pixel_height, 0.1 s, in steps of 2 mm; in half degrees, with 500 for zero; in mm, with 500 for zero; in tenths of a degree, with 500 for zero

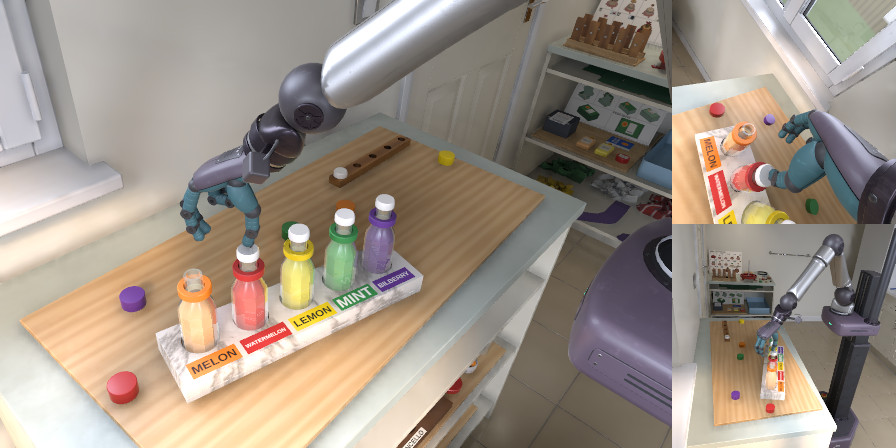R -120 455 568, 1 100 0, -97 1 26, 51, tips 14 13 124, 24 79 125, 6 79 125, -10 40 66, -21 39 60. Base. Camera 1491, 4 60 80, 100 -7 0

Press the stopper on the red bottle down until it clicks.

R226241510500500501497t502504500m500501500r500500500l500500500 B500500500
